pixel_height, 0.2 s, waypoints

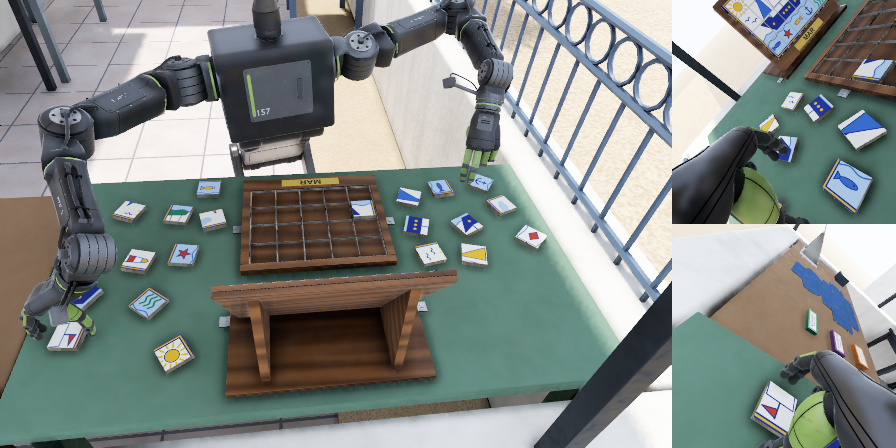R -482 764 485, 0 100 -1, -100 0 -1, 78, tips 15 0 124, 24 94 125, 7 94 126, -10 40 66, -21 39 59. L 349 702 937, 0 100 1, 24 -1 97, 79, tips 15 0 124, 24 -94 126, 6 -94 125, -10 -40 66, -22 -39 59. Base. Camera 793, 2 70 72, 100 -3 0

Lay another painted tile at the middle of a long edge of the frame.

R065330028500500500501i500500500m500500500r500500500l500500500 L466166090500501501501t500500500i500500500m500500500r500500500l500500500 B500500500
